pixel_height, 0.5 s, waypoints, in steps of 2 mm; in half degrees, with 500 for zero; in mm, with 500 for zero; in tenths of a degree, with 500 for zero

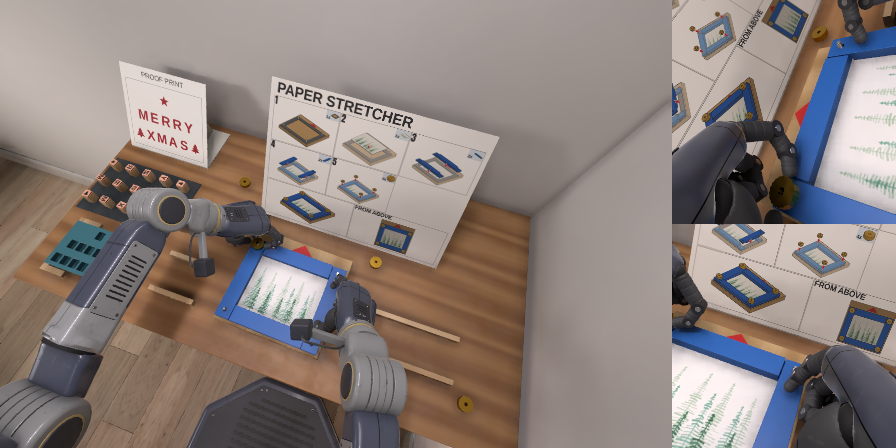R 6 623 153, -40 90 15, 35 0 94, 43, tips 17 8 123, 15 89 124, 6 43 74, -10 40 66, -22 39 59. L -143 636 283, 0 100 0, -90 0 -44, 8, tips 3 -31 107, 31 -63 109, 6 -45 69, -10 -42 61, -21 -40 56. Base. Camera 1470, 3 88 47, 100 -4 0

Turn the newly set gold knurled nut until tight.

R325307419499499500496t497503500i499498501m500500500r500500500l500500500 L257243417500500499505t516503499i486497499m500500499r500500499l500500500 B500500500
